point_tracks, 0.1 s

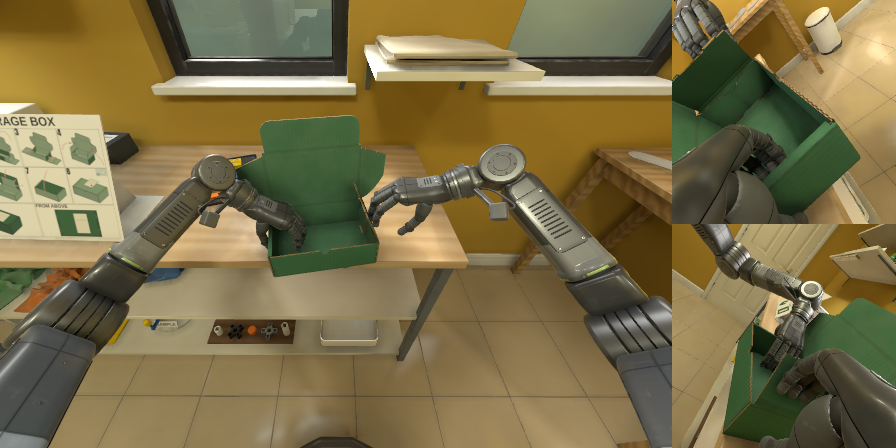R 115 2 535, -39 64 66, -92 -35 -20, 49, tips 15 14 124, 21 76 125, 4 80 126, -12 81 122, -27 82 109. L -130 52 609, 3 72 69, -100 2 2, 50, tips 15 -14 125, 20 -81 125, 5 -77 125, -13 -81 122, -27 -82 110. Base. Head 0 35. Camera 1276, 0 -72 -69
0: (422.8, 182.2, 0.456)
1: (402.0, 229.3, 0.542)
2: (374.1, 218.3, 0.528)
3: (0.015, 0.014, 0.124)
4: (0.021, 0.076, 0.125)
5: (0.004, 0.080, 0.126)
6: (-0.012, 0.081, 0.122)
7: (-0.027, 0.082, 0.109)
10: (271.9, 206.8, 0.526)
11: (268.0, 244.5, 0.610)
12: (296.3, 243.8, 0.608)
13: (0.015, -0.014, 0.125)
14: (0.020, -0.081, 0.125)
15: (0.005, -0.077, 0.125)
16: (-0.013, -0.081, 0.122)
17: (-0.027, -0.082, 0.110)
base: (0.000, 0.000, 0.000)
head: (0.002, 0.612)

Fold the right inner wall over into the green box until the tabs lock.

0: (407.3, 180.5, 0.473)
1: (392.5, 227.0, 0.560)
2: (363.9, 218.8, 0.543)
3: (0.015, 0.013, 0.124)
4: (0.021, 0.081, 0.126)
5: (0.004, 0.081, 0.126)
6: (-0.013, 0.081, 0.122)
7: (-0.028, 0.082, 0.109)
10: (274.1, 213.1, 0.535)
11: (267.4, 249.3, 0.618)
12: (296.8, 249.5, 0.618)
14: (0.022, -0.080, 0.126)
15: (0.004, -0.085, 0.126)
